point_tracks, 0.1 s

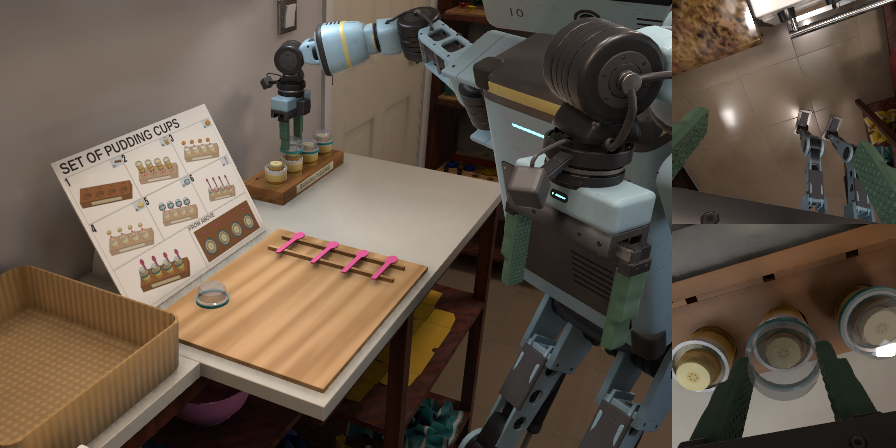R -109 -202 1785, -2 90 44, 48 -38 79, 49. L 201 68 649, -2 90 43, -51 -38 77, 110. Base. Camera 1560, 2 -90 -43
0: (290.1, 93.3, 1.732)
1: (283.3, 145.0, 1.758)
2: (297.9, 136.9, 1.812)
10: (581.9, 174.1, 0.598)
11: (509.4, 268.2, 0.699)
12: (618.8, 335.0, 0.599)
base: (0.000, 0.000, 0.000)

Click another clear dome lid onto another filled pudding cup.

0: (291.0, 94.3, 1.732)
1: (283.7, 145.7, 1.759)
2: (298.0, 137.8, 1.812)
10: (581.8, 174.1, 0.598)
11: (509.4, 268.2, 0.699)
12: (618.7, 335.0, 0.599)
